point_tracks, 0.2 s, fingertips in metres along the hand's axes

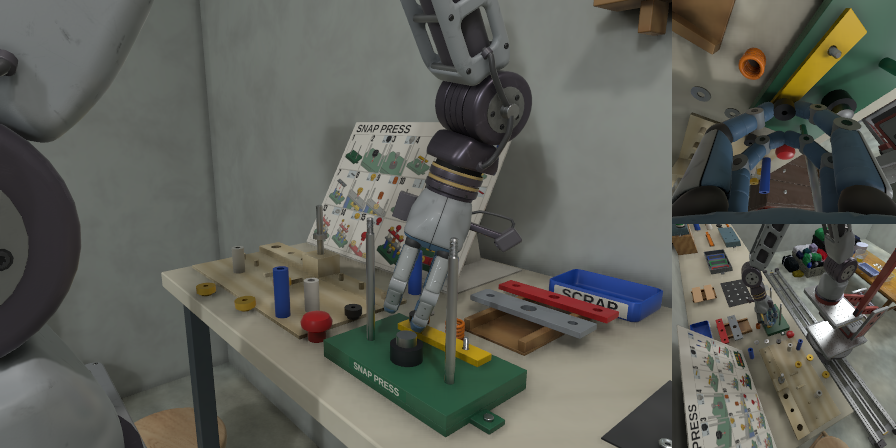R 86 103 582, -28 92 26, -27 19 -94, 18, tips 18 -16 146, 18 17 147, -18 5 142, -18 -5 142. Camera 1104, -2 -97 -22
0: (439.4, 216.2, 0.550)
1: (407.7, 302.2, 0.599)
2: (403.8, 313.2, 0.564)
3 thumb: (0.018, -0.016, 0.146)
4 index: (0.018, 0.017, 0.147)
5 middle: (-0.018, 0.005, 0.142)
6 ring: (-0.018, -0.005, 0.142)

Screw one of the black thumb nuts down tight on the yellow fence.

0: (437.2, 217.2, 0.543)
1: (413.4, 303.1, 0.596)
2: (402.4, 307.5, 0.581)
3 thumb: (0.018, 0.004, 0.137)
4 index: (0.018, -0.013, 0.131)
5 middle: (-0.018, -0.011, 0.132)
6 ring: (-0.018, 0.012, 0.133)
